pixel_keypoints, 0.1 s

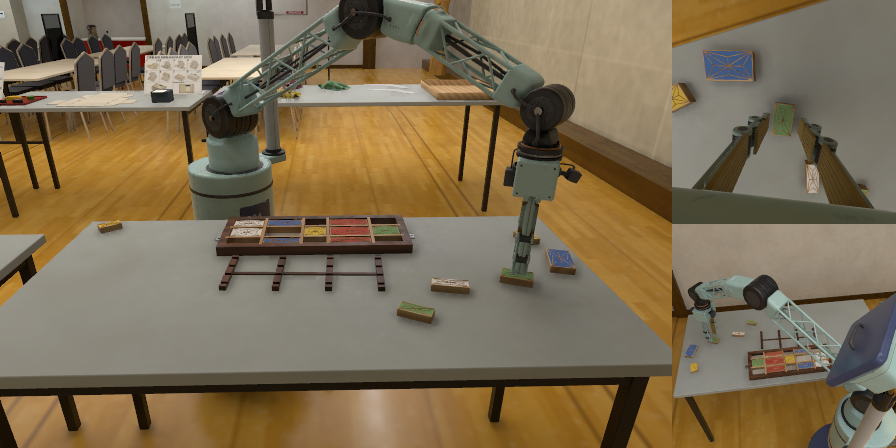R 421 76 1105, 0 91 41, -36 38 -85, 58. Base. Camera 585, 0 -91 -41

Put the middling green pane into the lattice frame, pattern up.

R689482506682542506681566506 B500500500
